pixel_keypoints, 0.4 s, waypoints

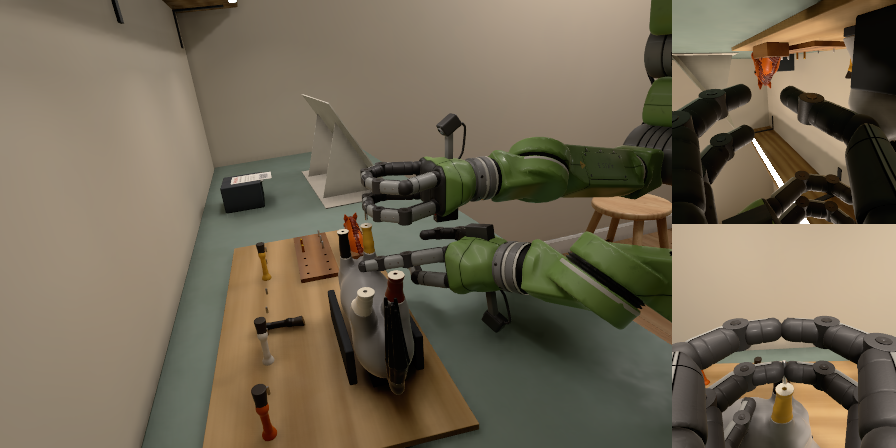R 33 -38 518, -98 15 -13, -17 -36 92, 0, tips 19 -8 130, 18 5 130, -18 7 130, -18 -8 130. L 117 44 588, -56 -4 82, -80 26 -54, 21, tips 18 4 145, 18 -33 147, -18 -33 146, -18 109 122. Base. Camera 359, -12 -92 -38

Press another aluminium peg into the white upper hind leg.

R608442501524463501521457501t500501499i500498498m500497499r500503499 L648571509568563508589546510t500500500i500500500m500500500r500498502 B500500500
